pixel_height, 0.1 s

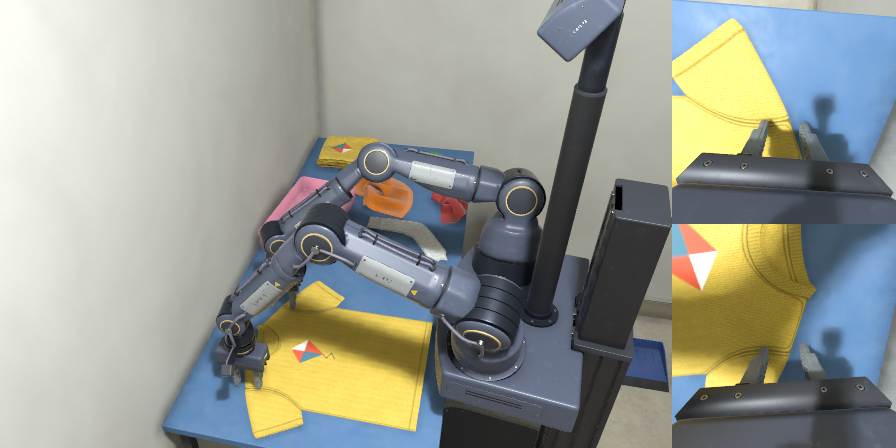R -179 1133 1152, 0 100 0, -96 0 26, 44. L -243 1135 896, 0 100 0, -97 0 26, 44. Base. Camera 1159, -2 60 80, 100 3 0

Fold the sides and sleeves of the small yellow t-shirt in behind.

R282302025 L247380023 B500500500
